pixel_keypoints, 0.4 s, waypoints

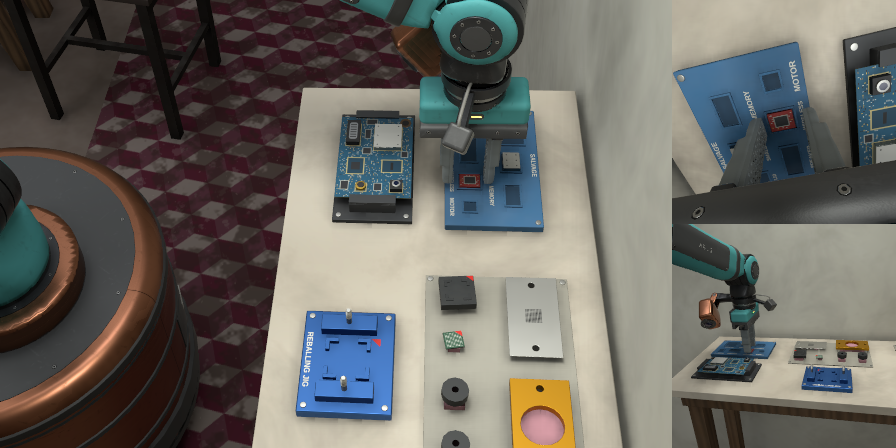R 149 -60 1034, 6 63 77, -100 -2 9, 34. Camera 799, -5 -64 -77

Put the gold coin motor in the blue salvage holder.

R551290482570412485535411483
